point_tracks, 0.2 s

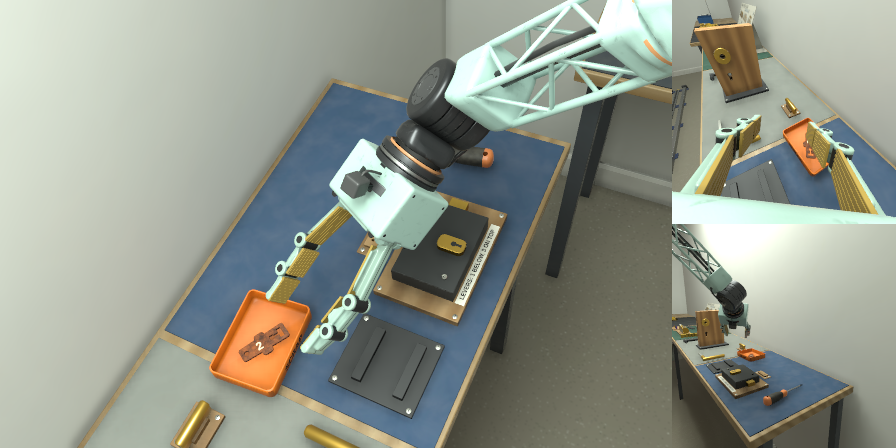R -47 120 941, -56 78 28, -50 -59 63, 90. Camera 990, -13 -56 -82
0: (350.2, 243.2, 0.907)
1: (319.7, 340.5, 0.906)
2: (281.3, 285.5, 0.976)

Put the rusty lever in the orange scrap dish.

done
